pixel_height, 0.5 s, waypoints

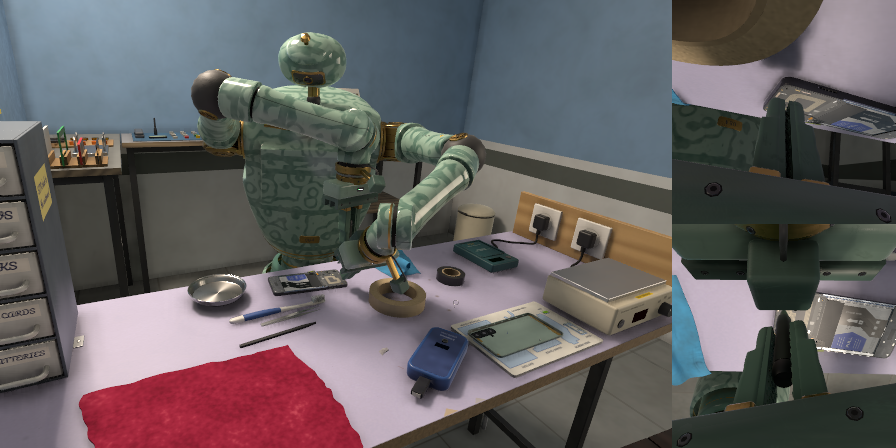R 40 307 774, -1 100 -1, -74 -1 -67, 11. L 43 386 766, -33 74 59, -88 -1 -48, 2. Base. Camera 419, 2 34 94, 100 -5 0

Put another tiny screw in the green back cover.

R348230126500500500489 L347272034499500499504 B500500500
